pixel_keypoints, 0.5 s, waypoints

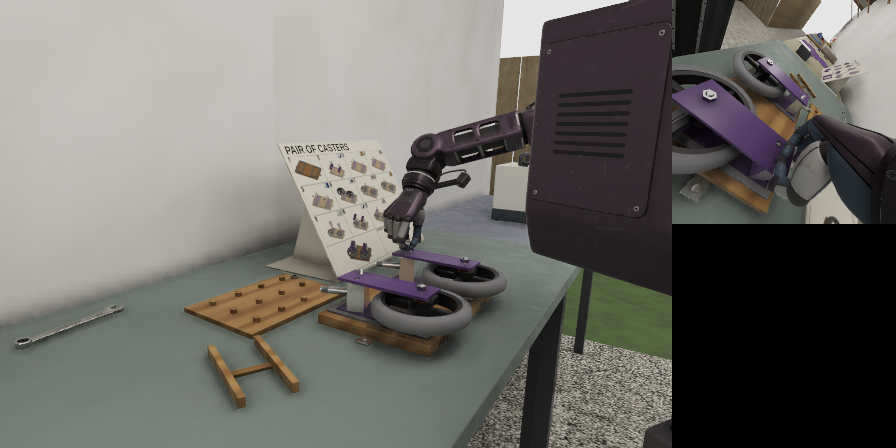R 138 50 887, 0 98 22, -62 17 -76, 3, tips 15 26 90, 16 48 91, 6 36 60, -8 33 53, -17 33 48. Base. Camera 307, 1 -98 -21

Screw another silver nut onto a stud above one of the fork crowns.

R574443504576536494568536512t499506498i501493497m500500495r500500496l500500497 B500500500
